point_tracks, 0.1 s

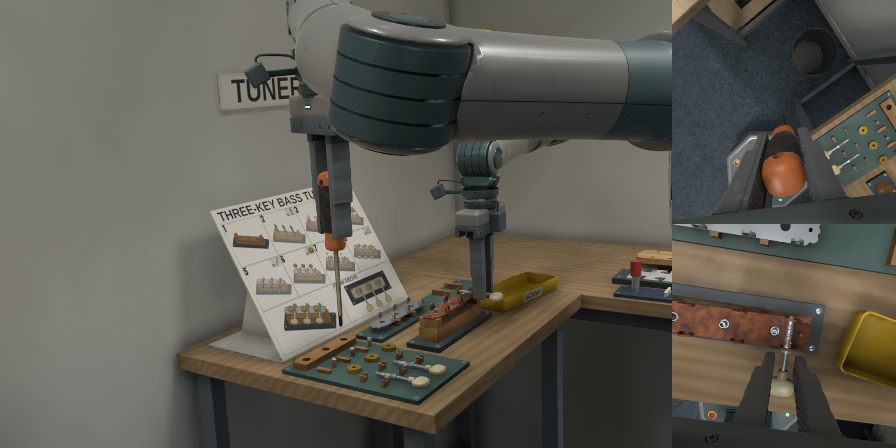R 285 130 1415, 7 98 19, 58 -19 79, 22. L -2 2 930, 7 98 19, -44 -14 89, 33. Base. Camera 475, -6 -98 -19
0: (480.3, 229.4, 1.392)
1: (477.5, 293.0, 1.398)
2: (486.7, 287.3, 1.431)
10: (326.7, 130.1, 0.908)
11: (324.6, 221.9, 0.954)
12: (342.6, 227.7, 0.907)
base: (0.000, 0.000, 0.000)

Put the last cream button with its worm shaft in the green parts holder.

0: (480.4, 229.7, 1.392)
1: (480.1, 291.7, 1.407)
2: (484.5, 289.0, 1.423)
10: (326.6, 129.9, 0.908)
11: (326.1, 222.2, 0.950)
12: (340.8, 227.0, 0.911)
